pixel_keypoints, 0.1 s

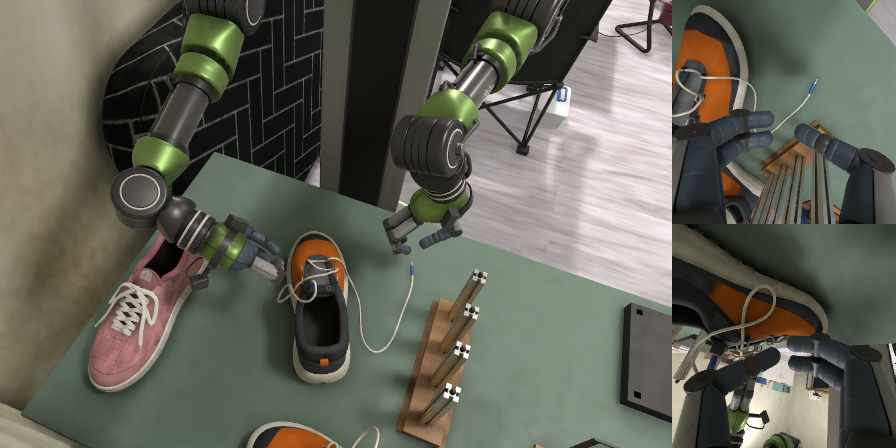R -95 60 772, 59 26 77, -59 -51 63, 6, tips 0 -12 129, 12 11 131, -12 11 131. L 129 39 791, -25 63 74, 94 -1 33, 20, tips 0 19 130, 12 -18 131, -12 -18 131. Base. Camera 790, 4 -56 -83

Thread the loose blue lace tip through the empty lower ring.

R386529500447561498437546502t500500500i500500500m500500500 L603488547591546548575553551t500500500i500500500m500500500 B500500500
